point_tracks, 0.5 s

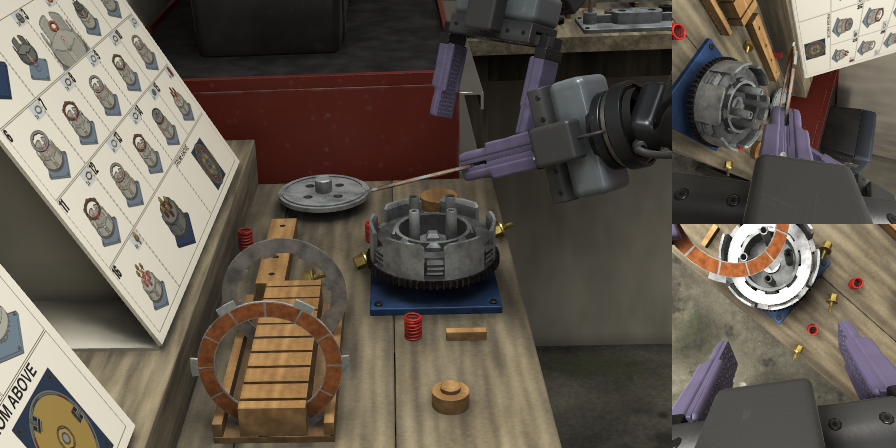R 149 -110 1037, -19 97 15, -73 -24 64, 94. L 127 -53 911, -74 17 65, -24 -97 -1, 2. Base. Camera 468, -5 -92 -40
0: (509.2, -7.5, 1.020)
1: (532.4, 122.8, 1.001)
2: (438.5, 103.6, 1.074)
10: (603.3, 131.2, 0.833)
11: (476.3, 150.4, 0.911)
12: (482.2, 174.8, 0.911)
base: (0.000, 0.000, 0.000)

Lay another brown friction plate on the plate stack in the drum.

0: (509.1, -7.6, 1.020)
1: (532.3, 122.7, 1.001)
2: (438.4, 103.4, 1.073)
10: (609.2, 180.4, 0.886)
11: (481.7, 175.8, 0.954)
12: (485.7, 196.2, 0.959)
